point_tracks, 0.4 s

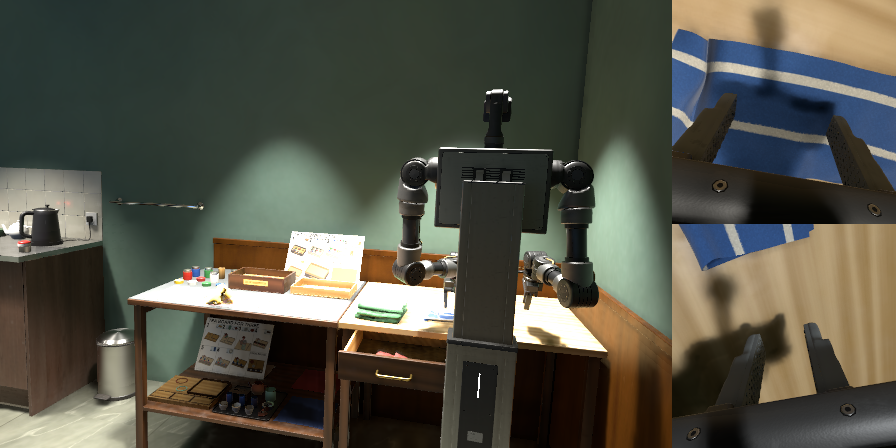R 786 330 1923, 0 90 43, 26 -42 87, 34. L 521 355 2019, 1 96 26, 98 3 -17, 77. Base. Camera 1423, 3 -99 -12
0: (530.5, 278.1, 1.871)
1: (525.8, 306.5, 1.899)
2: (524.6, 299.1, 1.946)
10: (456.6, 279.0, 1.987)
11: (466.6, 305.5, 2.011)
12: (443.6, 304.1, 2.027)
base: (0.000, 0.000, 0.000)

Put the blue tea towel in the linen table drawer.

0: (530.5, 278.1, 1.871)
1: (525.9, 306.5, 1.899)
2: (524.6, 299.1, 1.946)
10: (463.0, 281.1, 1.976)
11: (473.4, 307.7, 1.999)
12: (449.6, 306.3, 2.016)
